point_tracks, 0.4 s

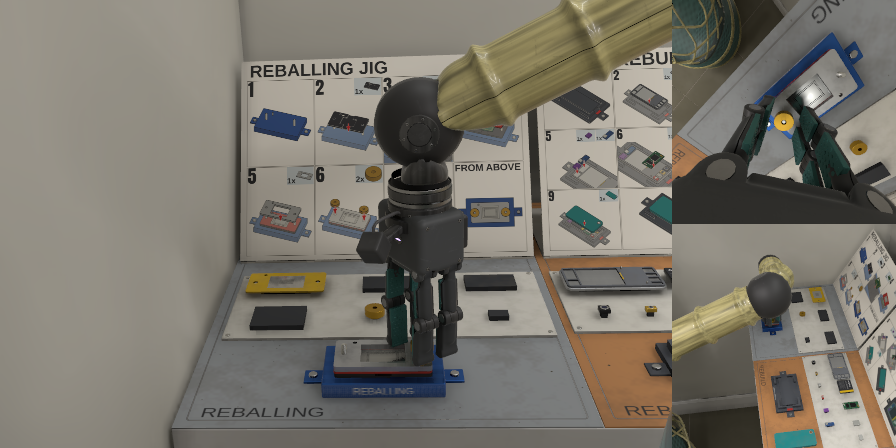R 91 117 869, 5 93 37, -48 -30 82, 36. Camera 487, -4 -93 -37
0: (419.3, 228.7, 0.825)
1: (435.7, 344.1, 0.846)
2: (406.0, 322.5, 0.892)

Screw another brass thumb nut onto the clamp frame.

0: (408.0, 208.5, 0.845)
1: (424.3, 322.8, 0.864)
2: (395.6, 300.7, 0.914)
